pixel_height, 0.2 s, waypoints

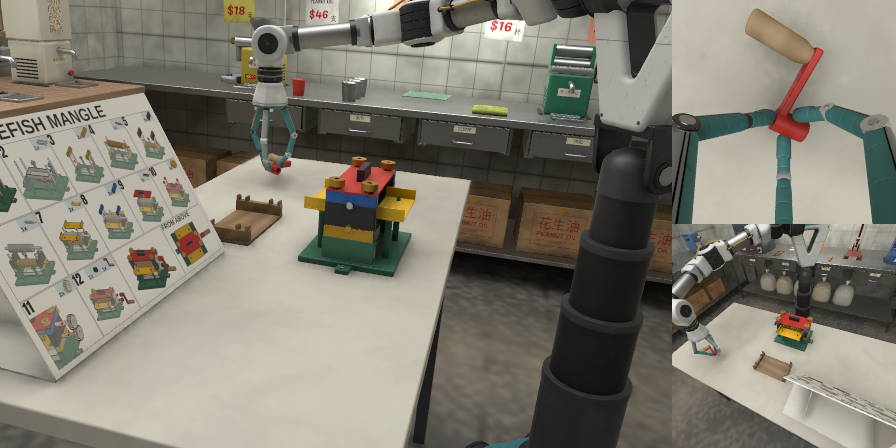R -138 368 1432, 4 100 0, 77 -3 -64, 20, tips 0 -16 198, 15 8 198, -14 8 198. Base. Camera 413, 2 34 94, 100 -6 0

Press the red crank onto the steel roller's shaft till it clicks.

R289163066500527490484t500521492i467484485m532482485 B500500500
